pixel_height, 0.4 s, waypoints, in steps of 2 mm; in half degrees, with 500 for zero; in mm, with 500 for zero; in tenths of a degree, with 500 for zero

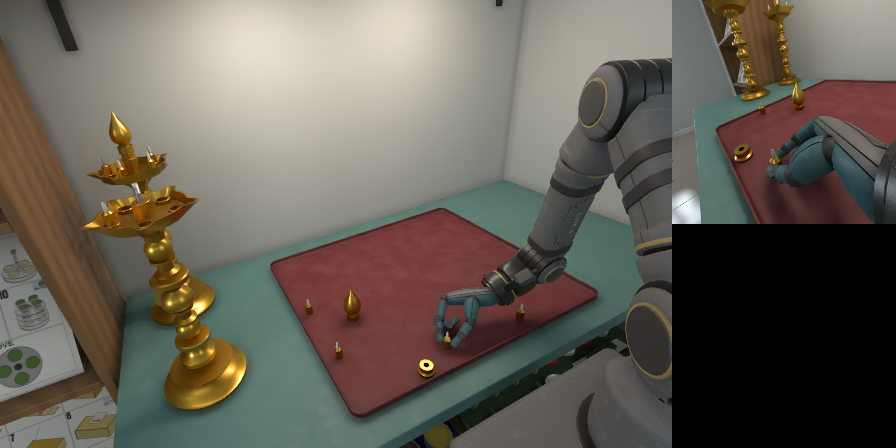R 147 496 473, -47 57 -67, -82 0 58, 5, tips 13 25 105, 13 49 106, 5 37 62. Base. Camera 1378, -5 47 88, 100 10 0

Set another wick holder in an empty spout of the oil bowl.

R444328451500500500495t500508498i501493498m500500496 B500500500
